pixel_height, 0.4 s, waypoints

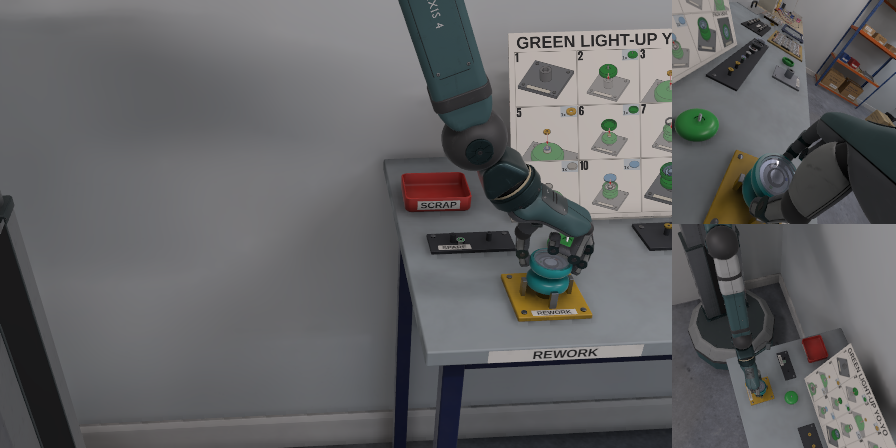R 279 566 790, 5 98 17, 98 -1 -22, 33, tips 20 13 125, 14 78 125, 6 45 63. Camera 627, -1 53 85, 100 2 0

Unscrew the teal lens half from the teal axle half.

R550260062433417489485t491513498i502487498m500500500
